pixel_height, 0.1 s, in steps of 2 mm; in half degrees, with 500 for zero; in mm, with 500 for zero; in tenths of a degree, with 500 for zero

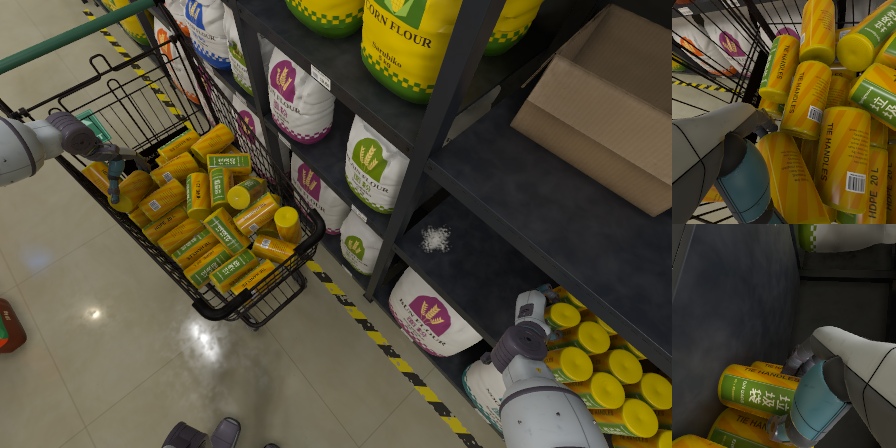R 563 882 188, 84 54 -7, 7 2 100, 52, tips 22 22 153, 30 94 154, 6 94 154. L -627 929 606, -1 91 -42, -7 -42 -90, 119, tips 21 33 141, 29 -147 143, 6 -148 143. Base. Camera 1675, 1 89 46, 100 -2 0

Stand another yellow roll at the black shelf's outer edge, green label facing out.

R552317397500500500501t500499500i500501500m500501500 L131185373t500496503i501507504m500506504 B500500500
